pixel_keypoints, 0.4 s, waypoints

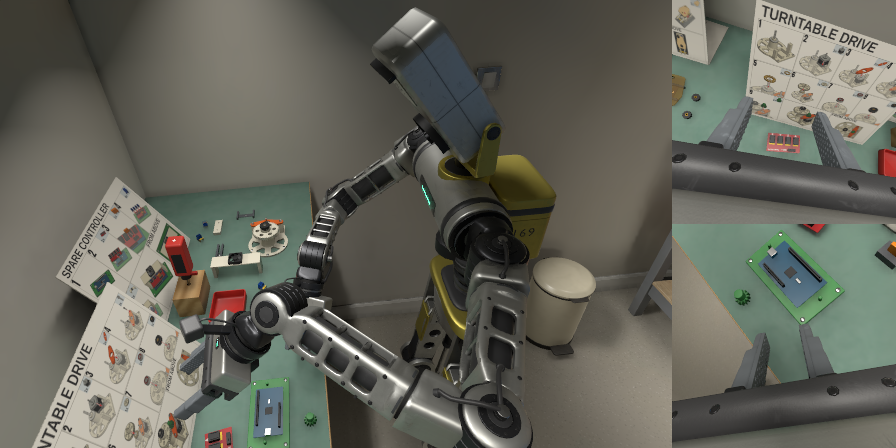R -86 276 973, -17 99 3, -92 -17 37, 34. L -222 244 643, -70 63 32, -17 -59 79, 66. Base. Camera 902, -6 -79 -61

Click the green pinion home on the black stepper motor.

R482669449486759433461751427 L402677500 B500500500
